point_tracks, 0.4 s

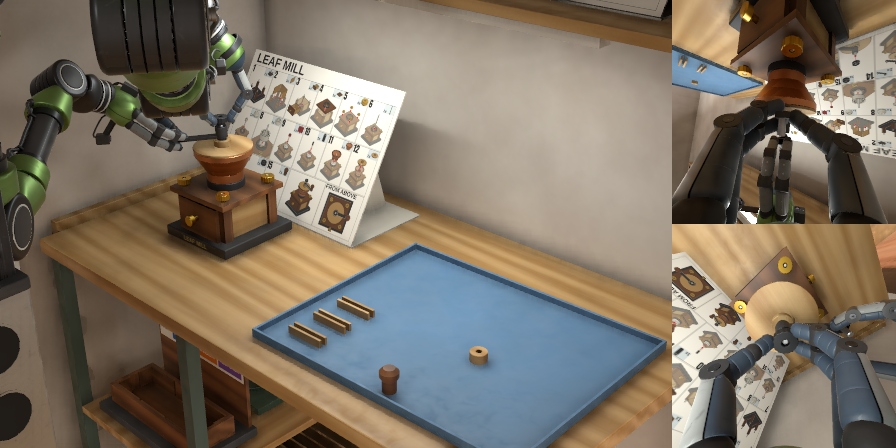R -209 -197 1889, -2 90 43, -97 7 -21, 18, tips 0 -18 144, 12 16 145, -12 18 146. L -290 -157 1901, 83 49 26, -2 -44 90, 5, tips 0 13 145, 12 -8 147, -12 -9 146. Base. Camera 880, -3 -90 -44
0: (218.2, 50.4, 1.837)
1: (230.3, 114.2, 1.893)
2: (209.3, 115.3, 1.885)
3: (0.000, -0.018, 0.144)
4: (0.012, 0.016, 0.145)
5: (-0.012, 0.018, 0.146)
10: (118.2, 103.1, 1.870)
11: (177.3, 134.6, 1.912)
12: (175.8, 139.5, 1.890)
13: (0.000, 0.013, 0.145)
14: (0.012, -0.008, 0.147)
15: (-0.012, -0.009, 0.146)
base: (0.000, 0.000, 0.000)

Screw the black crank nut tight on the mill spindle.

0: (217.9, 49.0, 1.838)
1: (232.4, 111.6, 1.899)
2: (208.8, 115.8, 1.877)
3: (0.000, -0.023, 0.144)
4: (0.012, 0.021, 0.146)
5: (-0.012, 0.022, 0.146)
10: (118.5, 103.1, 1.871)
11: (177.4, 135.1, 1.911)
12: (176.1, 139.1, 1.893)
13: (0.000, 0.008, 0.144)
14: (0.012, -0.004, 0.145)
15: (-0.012, -0.007, 0.145)
